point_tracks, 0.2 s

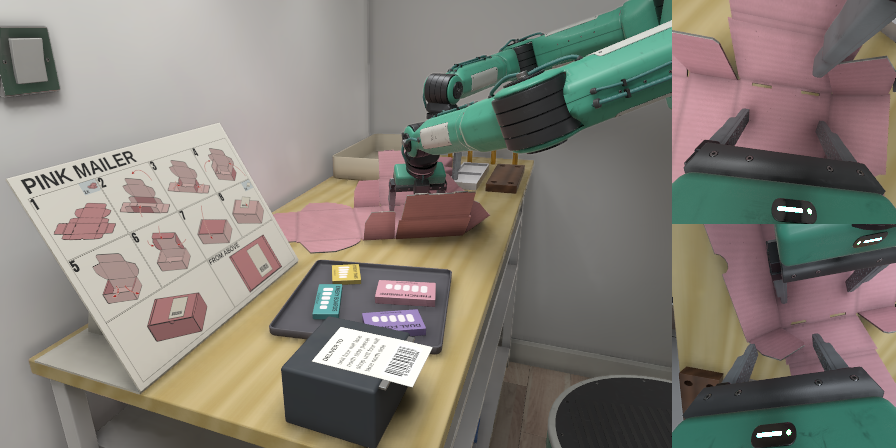R 253 -123 1287, 0 94 34, -100 2 -5, 81. L 190 -44 1244, 1 65 76, 100 -5 2, 100. Base. Camera 407, -4 -94 -34
0: (439.4, 125.6, 1.246)
1: (455.9, 173.6, 1.289)
2: (415.9, 174.0, 1.284)
10: (419.1, 168.3, 1.153)
11: (438.1, 203.5, 1.246)
12: (389.0, 205.8, 1.243)
base: (0.000, 0.000, 0.000)

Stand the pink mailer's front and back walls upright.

0: (430.7, 124.1, 1.245)
1: (446.3, 172.6, 1.288)
2: (406.7, 172.2, 1.282)
10: (419.4, 175.5, 1.161)
11: (438.2, 210.5, 1.252)
12: (389.3, 212.8, 1.249)
